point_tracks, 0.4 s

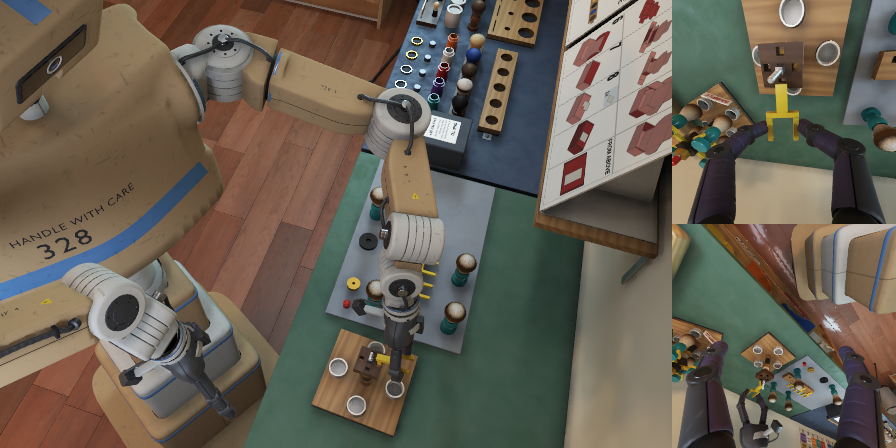R -197 227 893, 17 45 88, -46 -75 48, 126, tips 0 -74 146, 0 74 147. L 121 248 1023, 10 74 66, 36 -65 67, 30, tips 0 22 146, 0 -24 146. Base. Camera 1151, 2 -54 -84
0: (178.3, 348.1, 0.788)
1: (226.9, 410.0, 0.858)
2: (194.1, 328.6, 0.928)
3: (0.000, -0.074, 0.146)
4: (0.000, 0.074, 0.147)
10: (400.8, 318.5, 0.943)
11: (405.9, 349.7, 1.040)
12: (398.3, 372.0, 1.006)
13: (0.000, 0.022, 0.146)
14: (0.000, -0.024, 0.146)
base: (0.000, 0.000, 0.000)

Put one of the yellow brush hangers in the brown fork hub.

0: (178.3, 348.1, 0.788)
1: (226.9, 410.0, 0.858)
2: (194.2, 328.6, 0.928)
10: (401.5, 321.1, 0.946)
11: (404.0, 355.1, 1.038)
12: (398.8, 370.7, 1.014)
13: (0.000, 0.001, 0.137)
14: (0.000, 0.007, 0.133)
